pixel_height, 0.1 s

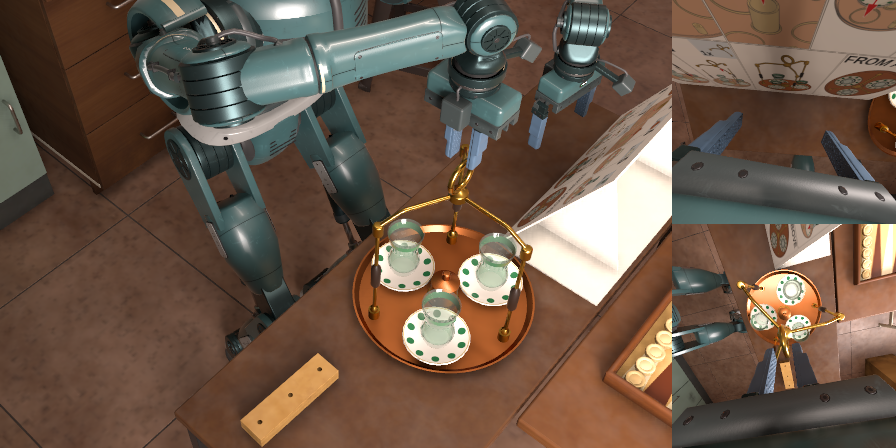R 162 787 779, 0 100 -1, 75 0 -67, 24. L 372 988 1046, 0 100 1, -77 1 -64, 110. Base. Camera 1119, -1 77 64, 100 1 0

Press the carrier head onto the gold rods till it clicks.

R455139352500500500500 L558123131
